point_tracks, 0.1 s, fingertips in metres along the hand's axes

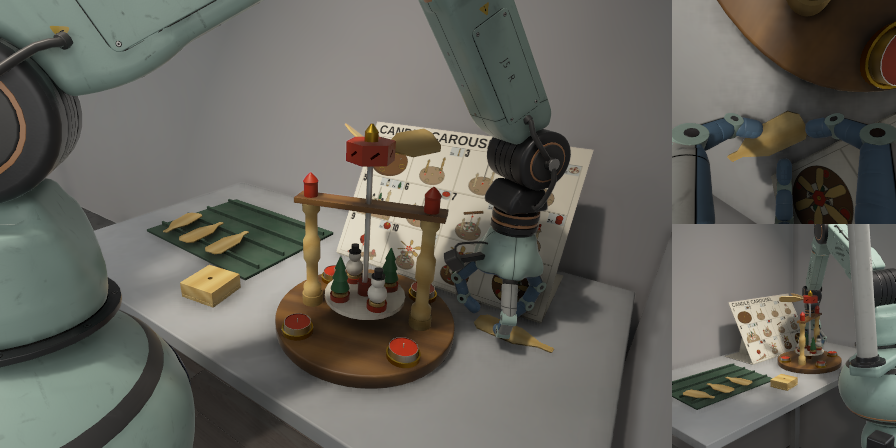R 240 143 637, -1 92 40, 20 -39 90, 51, tips 0 -33 134, 29 17 134, -29 17 134. Base. Camera 399, 1 -92 -40
0: (508.2, 246.8, 0.589)
1: (498.0, 332.7, 0.605)
2: (491.3, 304.9, 0.669)
3 thumb: (0.000, -0.033, 0.134)
4 index: (0.029, 0.017, 0.134)
5 middle: (-0.029, 0.017, 0.134)
base: (0.000, 0.000, 0.000)

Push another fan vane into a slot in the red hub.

0: (506.2, 253.8, 0.594)
1: (496.3, 338.9, 0.609)
2: (489.5, 310.8, 0.673)
